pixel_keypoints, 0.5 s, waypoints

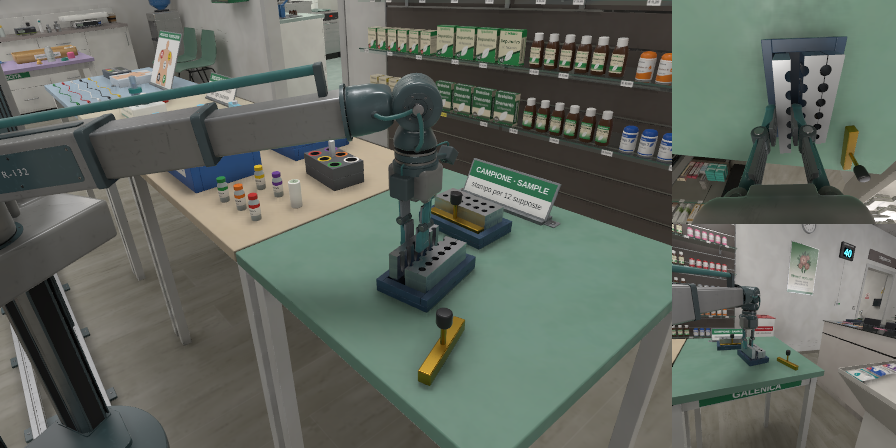R 130 25 789, 7 88 48, 75 27 -61, 16. Base. Camera 1340, -7 -88 -48

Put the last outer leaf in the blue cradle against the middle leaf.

R577435512571529505581535517 B500500500
